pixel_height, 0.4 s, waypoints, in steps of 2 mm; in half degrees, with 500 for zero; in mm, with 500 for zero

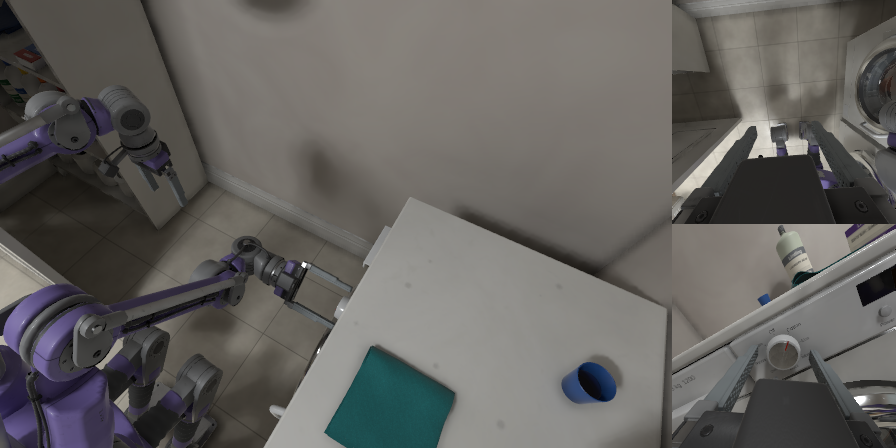R 28 751 306, 87 0 -49, -41 56 -72, 75. L -372 696 557, 0 100 0, 87 0 -49, 80. Camera 1527, 3 82 57, 100 -3 0

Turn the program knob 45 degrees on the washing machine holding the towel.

R311290388500500500503 L167192416
